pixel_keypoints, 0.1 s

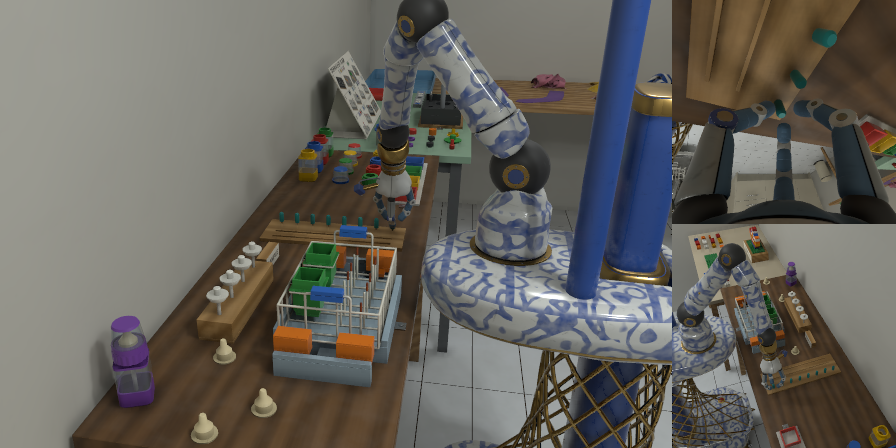R 147 -16 1601, 6 78 62, 19 -62 76, 25, tips 0 -20 147, 18 11 146, -17 10 147. Base. Camera 686, -1 -91 -41

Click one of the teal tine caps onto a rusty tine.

R556435502555499504557485499t500505500i496497500m505497500
